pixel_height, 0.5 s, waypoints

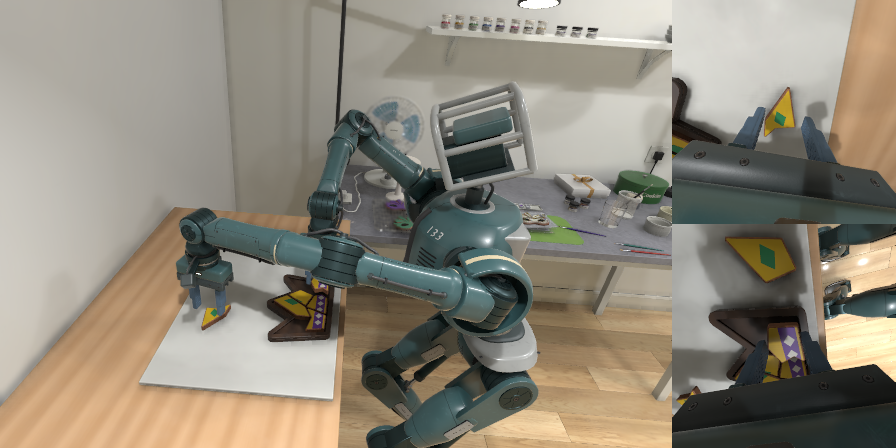R -4 638 850, 0 100 0, 100 0 -5, 46. L -253 640 736, 0 100 0, -95 0 30, 51. Base. Camera 695, 3 49 87, 100 -6 0

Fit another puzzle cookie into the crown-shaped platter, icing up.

R319284040499500499496 L209313032500499500500 B499500500
